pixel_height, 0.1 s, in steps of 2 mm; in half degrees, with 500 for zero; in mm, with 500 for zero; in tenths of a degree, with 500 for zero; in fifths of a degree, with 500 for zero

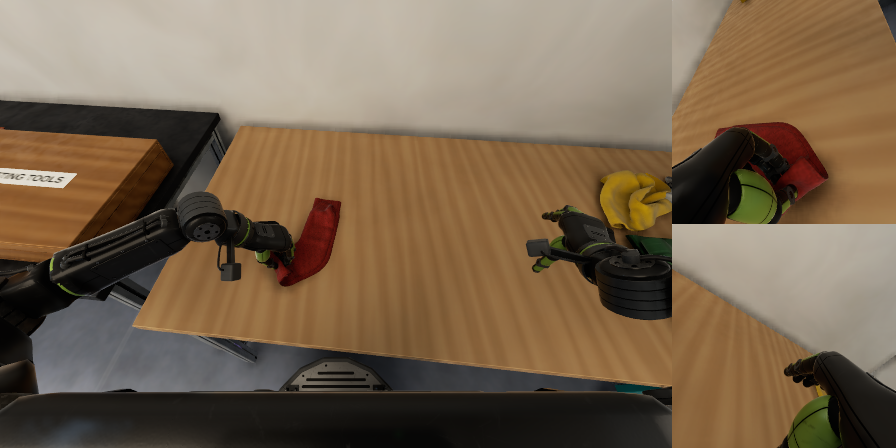R 435 453 280, 16 94 31, 40 -35 85, 96, tips 15 -12 123, 21 105 124, 4 106 125, -12 107 122, -28 105 102. L -138 536 270, -11 99 -6, -90 -12 -42, 3, tips 17 -42 122, 21 -61 125, 4 -59 125, -13 -54 122, -28 -56 110. Base. Head 0 54. Camera 1389, 0 81 58, 100 0 0

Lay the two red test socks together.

R544240468500500500499t500500500i500500500m500500500r500500500l500500500 L280260429494499511497t501476488i499518493m500509496r500500500l500500500 B500500500
